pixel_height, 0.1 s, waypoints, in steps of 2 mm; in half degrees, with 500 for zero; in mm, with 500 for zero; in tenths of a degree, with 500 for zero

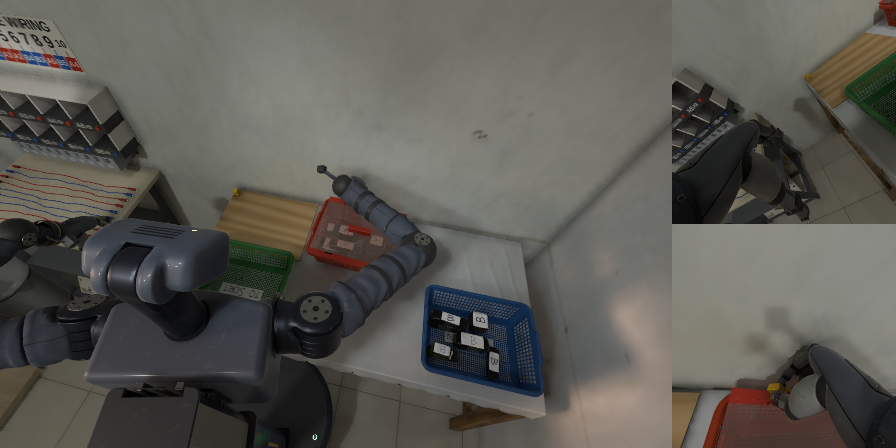R 62 897 802, -14 98 17, 61 -5 79, 2, tips 18 34 124, 18 57 125, 6 45 62, -10 43 56, -22 42 50. L -667 788 503, 0 100 0, -19 0 -98, 96, tips 15 12 123, 21 -106 124, 4 -106 125, -13 -107 122, -28 -104 102. Base. Camera 1780, 1 80 60, 100 -2 0

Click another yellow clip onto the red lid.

R347195441500500500498t499515495i502484493m500500501r500499500l500500500 L102243496 B500500500
